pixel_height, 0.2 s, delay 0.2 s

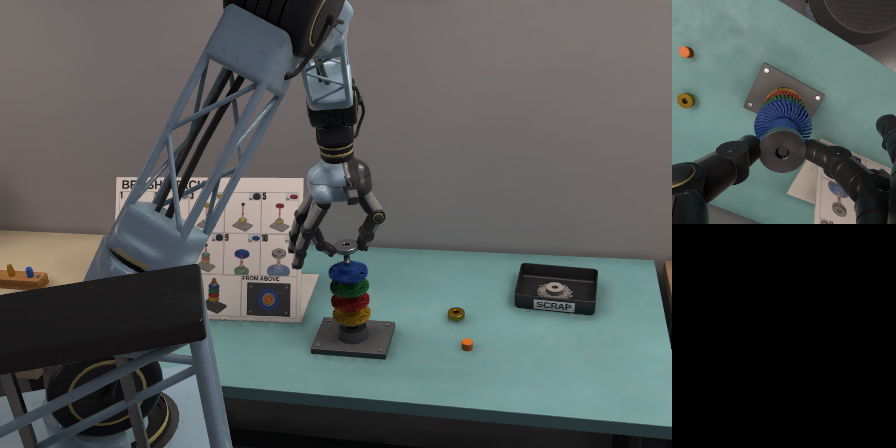R -44 751 1344, 0 100 0, -98 0 -20, 37, tips 0 -33 176, 30 96 176, 0 28 177, -30 94 176. Camera 975, -4 47 88, 100 8 0

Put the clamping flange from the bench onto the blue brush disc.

R344252202500500500485t500510497i500499500m500486496r500500500
